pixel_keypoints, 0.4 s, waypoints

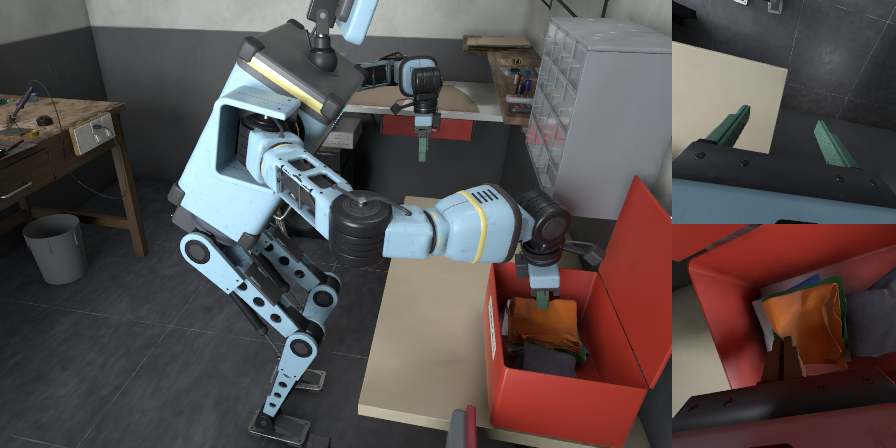R 396 147 945, 26 76 59, -20 64 -74, 3. L 260 -215 1460, 6 88 47, 22 -47 85, 91. Base. Camera 672, 0 -87 -49

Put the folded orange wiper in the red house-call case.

R702547502702609500703618505 L587331500587381500585400500 B500500500
